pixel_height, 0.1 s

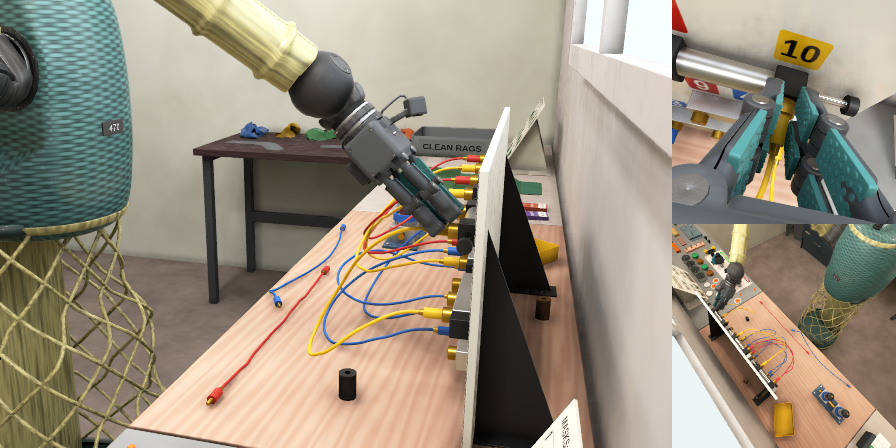R 138 229 871, 68 70 -21, -29 0 -96, 13. Camera 527, 0 27 96, 100 0 0

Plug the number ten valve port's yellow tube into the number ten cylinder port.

R439212299500500500513
